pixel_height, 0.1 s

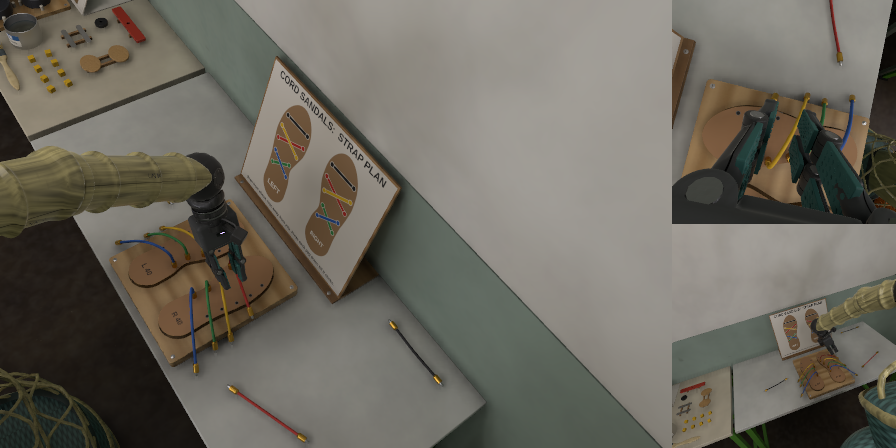R -129 1057 597, 20 93 -31, -83 0 -55, 25. Base. Camera 1206, 7 82 57, 100 -8 0

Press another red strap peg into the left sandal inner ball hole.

R234304137524486517500 B500500500
